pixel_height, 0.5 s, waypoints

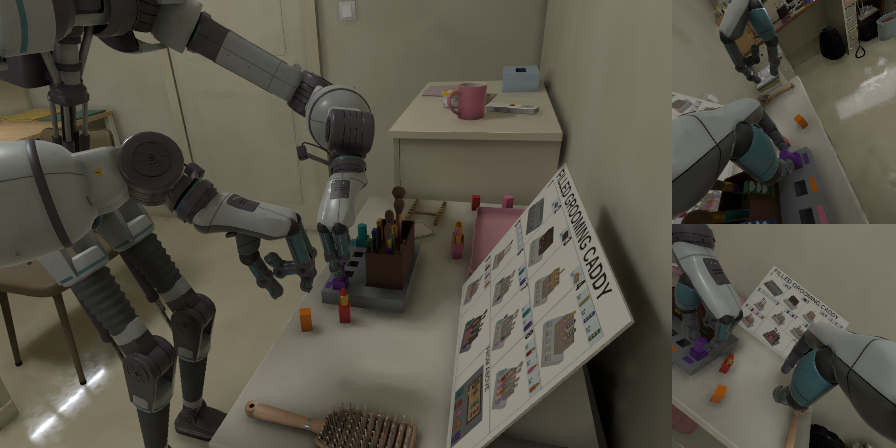R -97 375 579, 22 97 -4, 96 -22 -14, 13, tips 22 35 154, 23 82 155, 9 54 93. L -26 446 751, 2 100 0, 16 0 99, 5, tips 21 -40 152, 24 -76 154, 9 -55 79. Base. Camera 528, -3 44 90, 100 7 0

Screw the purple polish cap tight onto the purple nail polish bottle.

R288283154500500500501t500500500i500500500m500500500 L339263081500598502495t501490497i502509497m500500500 B500500500
